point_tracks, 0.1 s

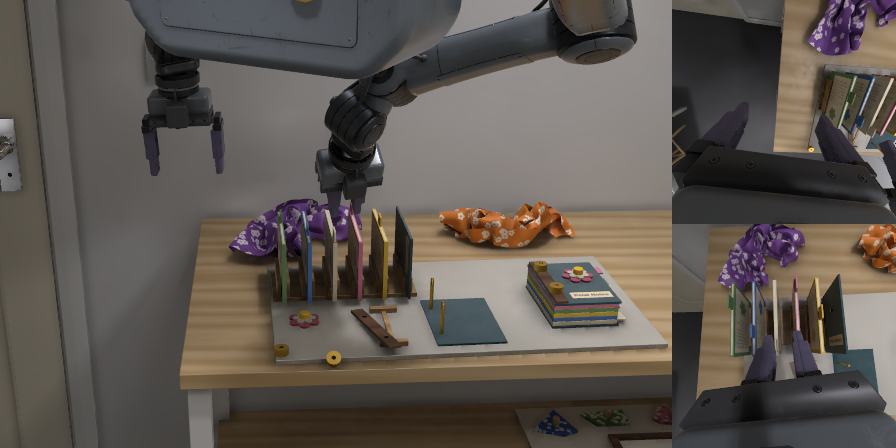R 13 -31 1540, -7 56 83, 97 -14 17, 26. L -240 -95 1571, 4 91 42, 100 -3 -3, 94. Base. Camera 731, 1 -93 -38
0: (349.7, 157.3, 1.441)
1: (329.3, 205.6, 1.536)
2: (357.7, 201.7, 1.544)
10: (178.2, 92.6, 1.520)
11: (221.4, 162.9, 1.569)
12: (151.2, 165.3, 1.572)
base: (0.000, 0.000, 0.000)

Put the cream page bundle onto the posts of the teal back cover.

0: (340.2, 173.6, 1.442)
1: (320.0, 215.5, 1.543)
2: (349.0, 214.4, 1.547)
